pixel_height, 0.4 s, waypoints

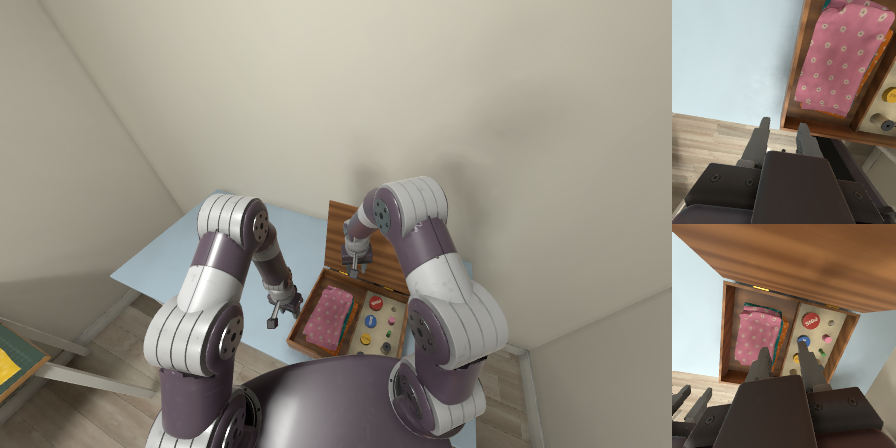R 70 672 424, 5 100 7, 100 -5 4, 39. L -155 757 310, 0 100 1, 93 0 -37, 39. Base. Camera 939, 0 72 69, 100 0 0

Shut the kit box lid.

R363247351507448491500 L289310182500500500499 B500500500
